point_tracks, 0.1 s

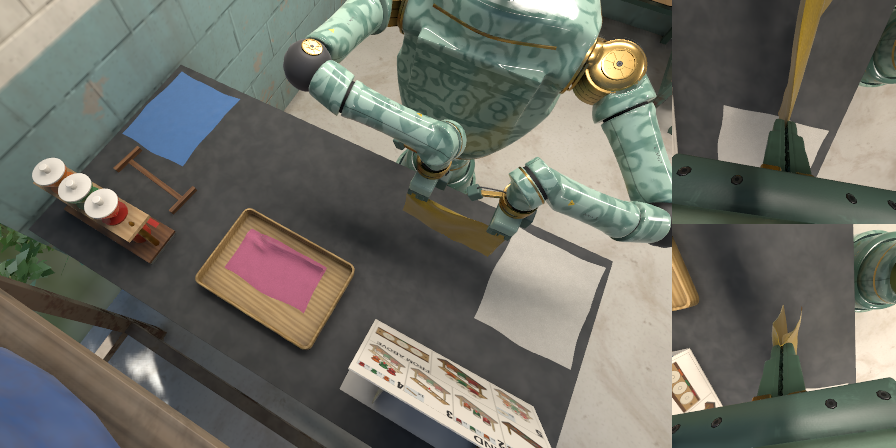R 203 -72 925, 3 39 92, 49 -81 33, 2. L 359 9 884, 2 39 92, 48 -81 33, 2. Base. Camera 1035, -2 -39 -92
0: (430.5, 166.1, 0.814)
1: (418.6, 196.2, 0.921)
2: (422.4, 189.0, 0.928)
10: (513.9, 204.0, 0.774)
11: (494.3, 223.2, 0.888)
12: (491.0, 231.0, 0.881)
base: (0.000, 0.000, 0.000)

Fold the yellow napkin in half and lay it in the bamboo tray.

0: (430.5, 166.1, 0.814)
1: (418.7, 195.9, 0.922)
2: (422.2, 189.3, 0.928)
10: (513.9, 203.9, 0.774)
11: (494.2, 223.5, 0.888)
12: (491.1, 230.6, 0.881)
